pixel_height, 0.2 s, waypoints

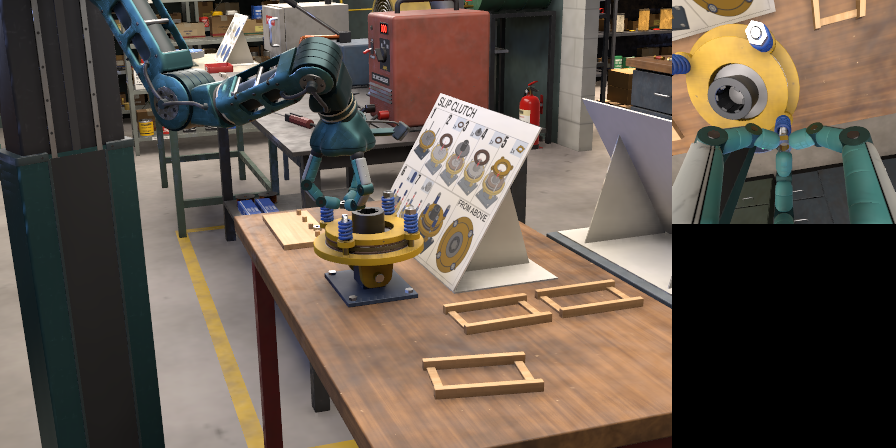R 1 370 1288, 0 100 0, -46 1 -89, 13, tips 0 -15 136, 13 8 136, -13 8 136. Base. Camera 529, -1 29 96, 100 4 0

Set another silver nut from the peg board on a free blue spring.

R344214149499500501487t500503498i495497497m505497497
